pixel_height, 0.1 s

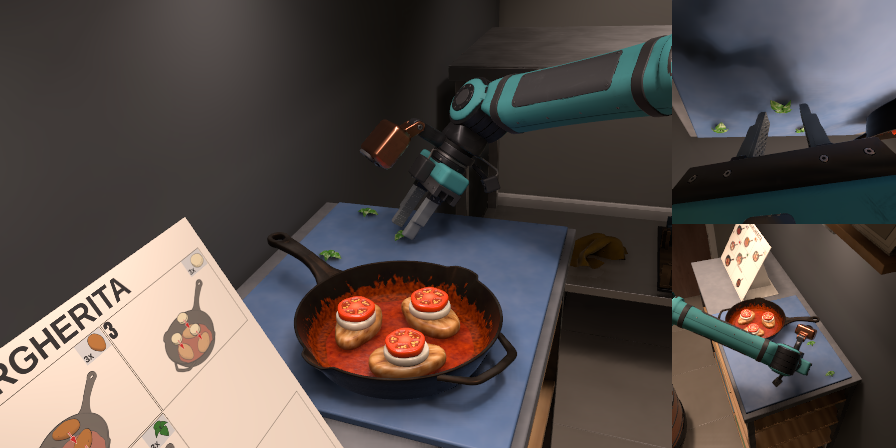R 76 483 962, -60 79 -15, 25 0 -97, 42. Camera 518, -4 44 90, 100 8 0

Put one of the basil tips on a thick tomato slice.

R403228027500497500500
